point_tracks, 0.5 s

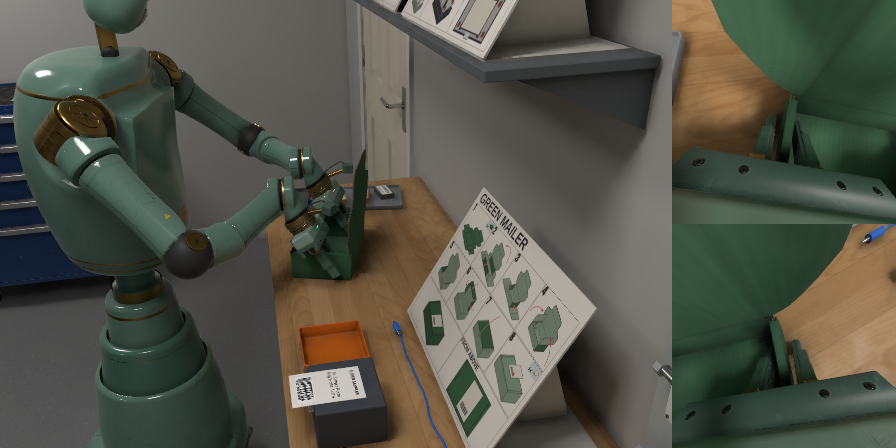R -1 102 1405, 57 79 23, -20 40 -89, 23. L 40 8 1591, 59 76 28, -19 47 -86, 23. Base. Camera 735, -5 -90 -44
0: (303.9, 226.0, 1.378)
1: (336.5, 263.6, 1.425)
2: (332.7, 272.5, 1.386)
10: (322.3, 190.0, 1.558)
11: (349.0, 230.1, 1.573)
12: (351.9, 222.1, 1.610)
base: (0.000, 0.000, 0.000)

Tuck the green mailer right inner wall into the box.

0: (302.7, 226.5, 1.376)
1: (336.6, 262.5, 1.424)
2: (332.9, 272.0, 1.386)
10: (321.8, 189.3, 1.560)
11: (349.0, 229.4, 1.570)
12: (351.9, 221.9, 1.608)
